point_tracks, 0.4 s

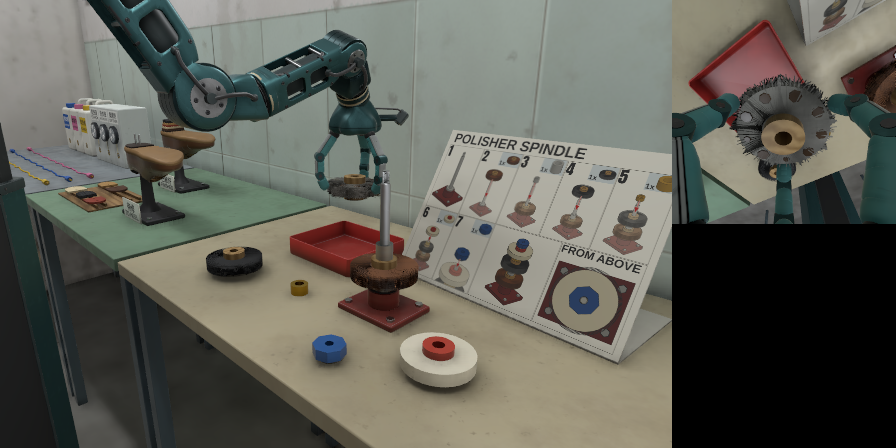R 37 -83 949, 1 96 30, -34 28 -90, 100, tips 0 -59 153, 50 29 152, -51 29 153. Base. Camera 389, -1 -95 -31
0: (354.3, 117.2, 0.913)
1: (363.0, 174.2, 1.003)
2: (343.9, 186.7, 0.895)
3: (0.000, -0.059, 0.153)
4: (0.050, 0.029, 0.152)
5: (-0.051, 0.029, 0.153)
base: (0.000, 0.000, 0.000)

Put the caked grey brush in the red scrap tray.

0: (348.2, 147.8, 0.979)
1: (356.2, 199.2, 1.063)
2: (340.0, 212.2, 0.969)
3: (0.000, -0.035, 0.151)
4: (0.021, 0.010, 0.147)
5: (-0.021, 0.011, 0.148)
